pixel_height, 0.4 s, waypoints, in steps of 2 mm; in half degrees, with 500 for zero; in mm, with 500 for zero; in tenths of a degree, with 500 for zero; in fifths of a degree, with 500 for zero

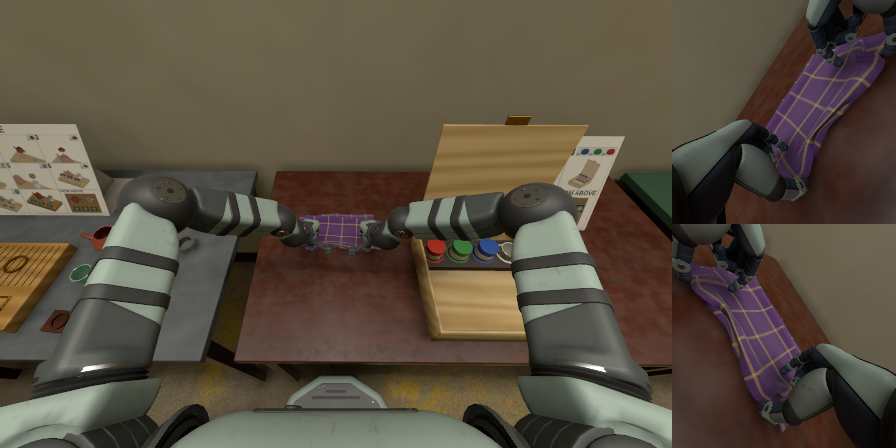R 91 667 431, -1 100 0, -19 -1 98, 28, tips 12 11 104, 13 68 105, 5 37 63, -8 34 55. L -69 669 435, 1 100 -1, -21 0 -98, 29, tips 12 -11 104, 12 -67 106, 5 -37 62, -8 -34 55. Base. Head 0 53. Camera 1492, 0 80 60, 100 0 0

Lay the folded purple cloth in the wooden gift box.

R363244404500500500501t500500500i500500500m500500499r500501500 L314243404500500500499t500500500i501499500m500500500r500500500 B500500500 E501500
